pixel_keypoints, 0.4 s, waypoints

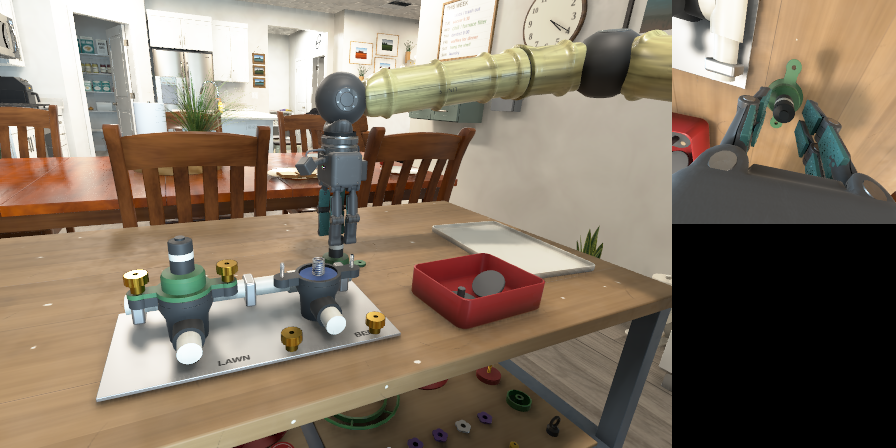R 1 11 699, -3 95 31, -38 -30 88, 44. Camera 1105, 4 -95 -31

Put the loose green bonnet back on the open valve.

R502429509506532509493515508
